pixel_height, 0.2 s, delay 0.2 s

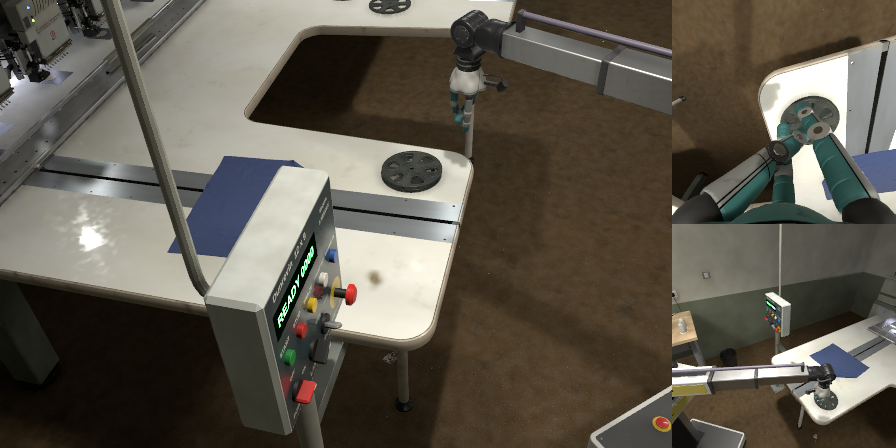R 251 991 1515, 0 100 0, -88 0 -47, 31, tips 0 27 135, 17 14 156, -19 10 156. Camera 1155, -6 66 75, 100 9 0

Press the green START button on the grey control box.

R465117165500500500479t500481509i496494465m505498465
